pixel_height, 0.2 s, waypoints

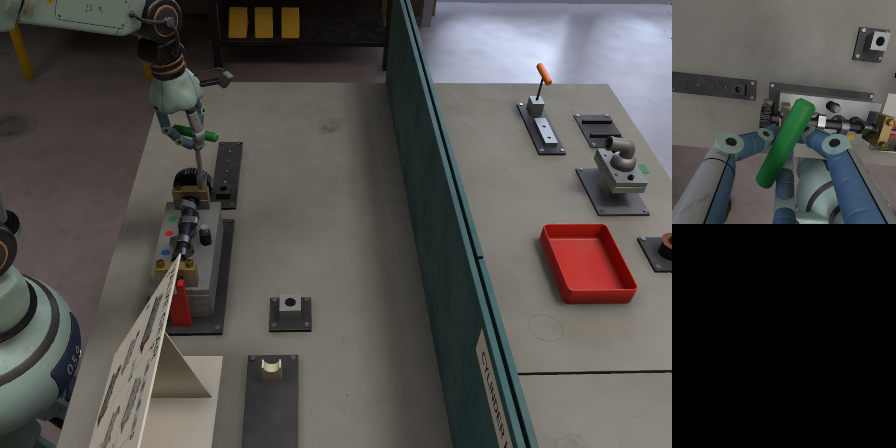R -247 724 1002, 15 99 3, -36 8 -93, 4, tips 0 -12 147, 10 6 147, -5 5 146. Base. Camera 977, 2 68 73, 100 -3 0

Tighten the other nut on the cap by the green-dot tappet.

R192138258500465500496t501514492i490487492m504496497 B500500500
